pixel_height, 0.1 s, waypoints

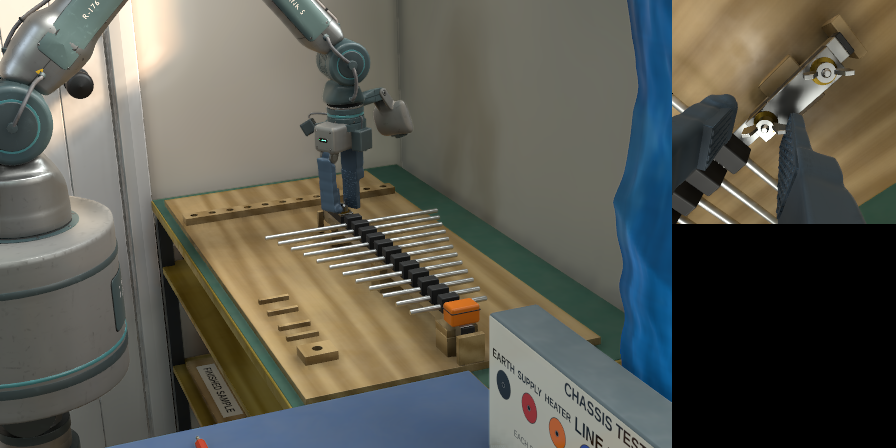R -4 614 1862, 0 100 0, 65 0 76, 37. Base. Camera 707, -2 33 94, 100 5 0

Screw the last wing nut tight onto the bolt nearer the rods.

R347200093500472500500 B501500500
